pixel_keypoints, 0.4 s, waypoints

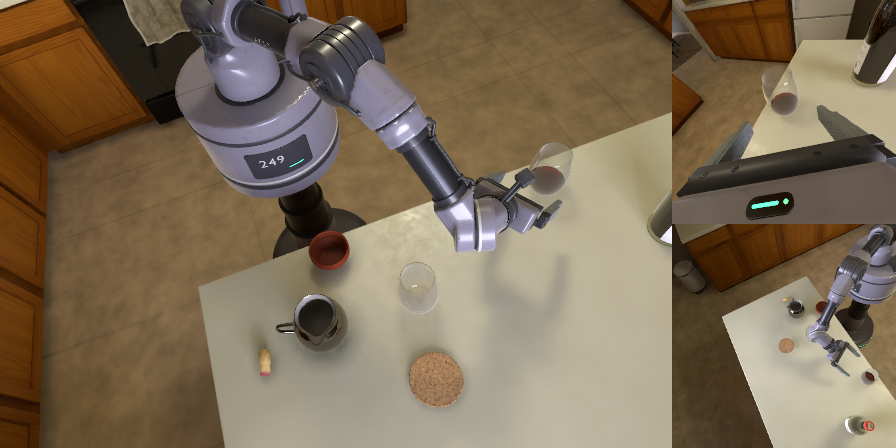R 378 -64 923, 62 -26 74, 73 51 -44, 110. Camera 918, -17 -50 -85

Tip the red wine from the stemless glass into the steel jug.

R695441601685405589741447594
